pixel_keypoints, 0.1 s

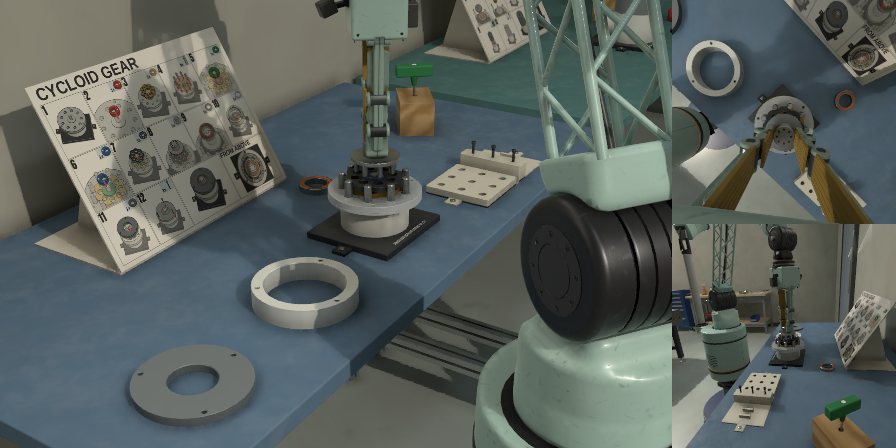R 60 -137 1402, 2 90 44, -7 -43 90, 39. Base. Camera 653, -2 -90 -44

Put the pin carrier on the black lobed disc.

R537257501538373513537366489 B500500500
